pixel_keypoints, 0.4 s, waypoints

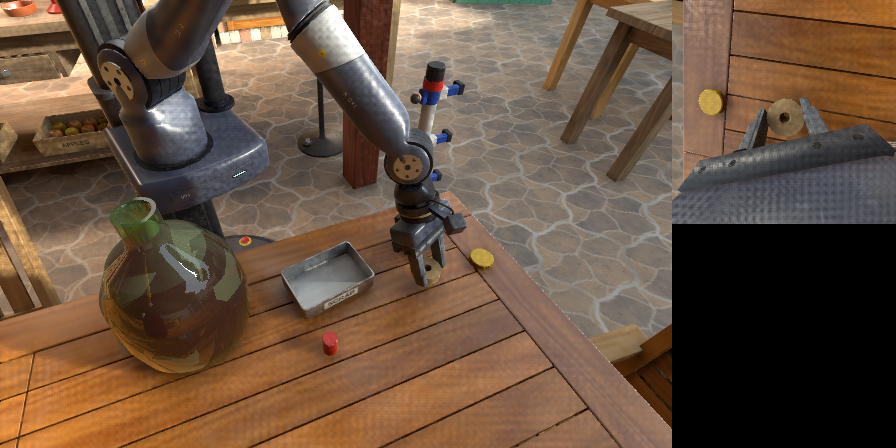R 170 82 659, 27 82 50, -69 53 -50, 47. Camera 588, -1 -69 -72

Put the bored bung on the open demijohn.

R512417367541509367513533379
